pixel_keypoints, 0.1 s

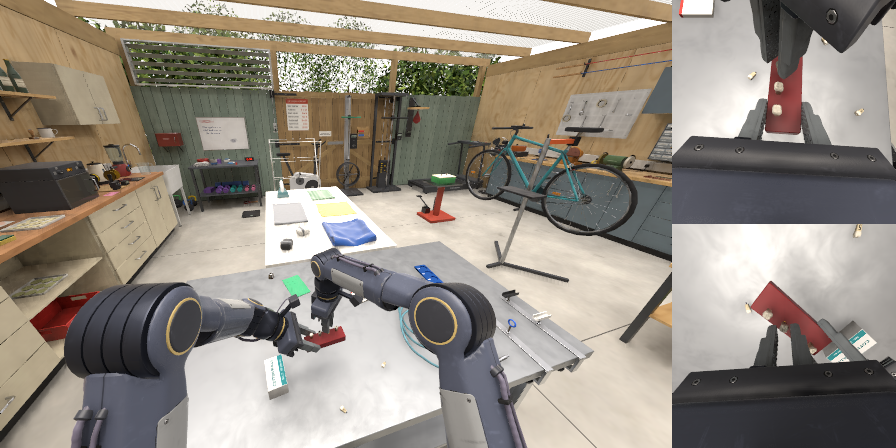R -25 303 670, -2 90 43, -40 39 -83, 15. L -68 344 661, 66 53 52, 34 40 -85, 40. Base. Camera 691, 0 -90 -43

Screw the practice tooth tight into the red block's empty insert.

R491604500491643502491657499 L444655498479682505474662492 B500500500
